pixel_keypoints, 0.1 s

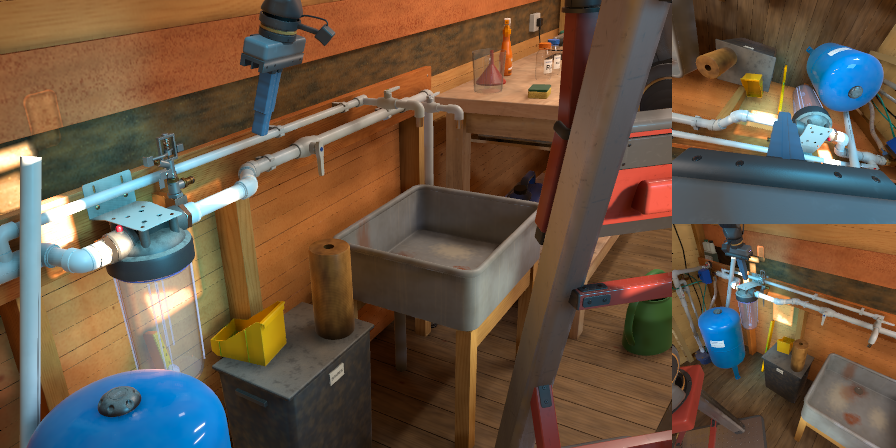R -137 -176 1153, -22 85 47, -46 34 -82, 0. Camera 1372, -6 -92 -39

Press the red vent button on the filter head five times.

R409276485399369487392374482
